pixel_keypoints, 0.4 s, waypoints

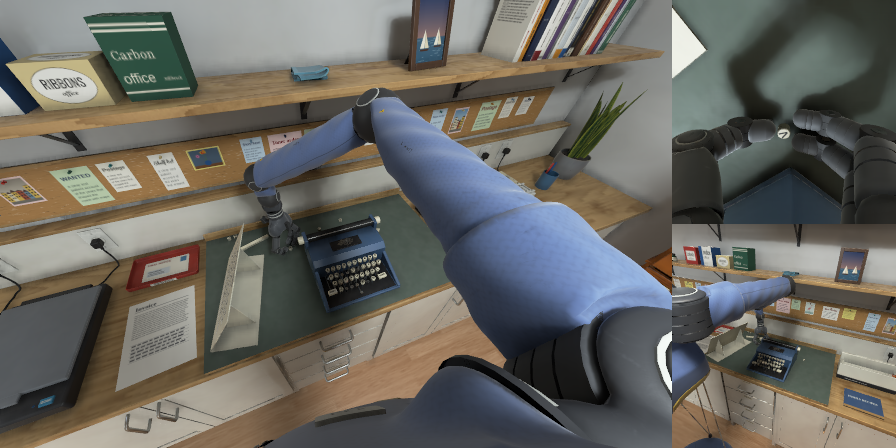R -203 100 1017, 14 74 65, 43 -64 64, 18, tips 0 -21 159, 15 19 160, -15 20 161. Base. Head -20 45. Camera 820, 0 -70 -71

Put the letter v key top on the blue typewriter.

R446502501449539499457528504t500499500i500501500m500500499 B500500500 E500500
